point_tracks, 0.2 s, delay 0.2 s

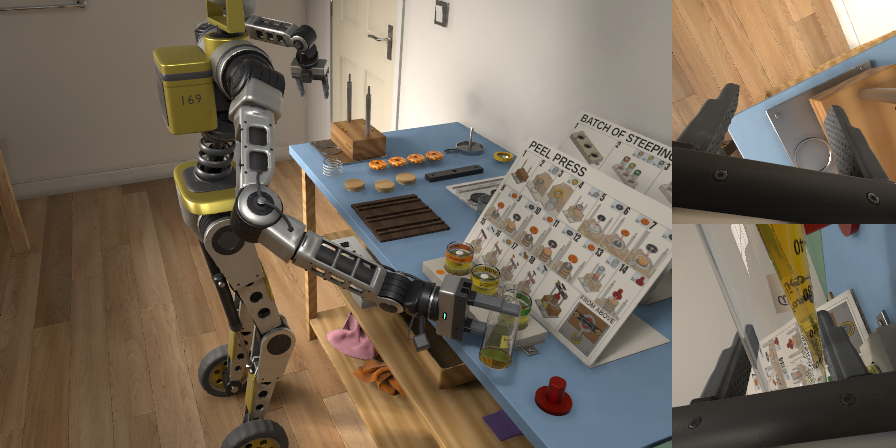R 297 168 975, 92 20 -35, 6 79 61, 51. L -71 -427 1860, 12 60 79, 96 14 -25, 72. Base. Camera 716, 0 -87 -49
0: (439.9, 303.5, 1.016)
1: (511.5, 306.6, 0.953)
2: (506.1, 335.1, 0.996)
10: (307.5, 61.8, 1.765)
11: (326.7, 93.3, 1.849)
12: (299.8, 90.9, 1.872)
base: (0.000, 0.000, 0.000)

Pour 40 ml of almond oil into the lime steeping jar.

0: (432.7, 296.4, 1.024)
1: (502.8, 303.9, 0.965)
2: (498.7, 323.2, 1.009)
10: (307.5, 61.8, 1.765)
11: (326.6, 93.3, 1.849)
12: (299.8, 91.0, 1.872)
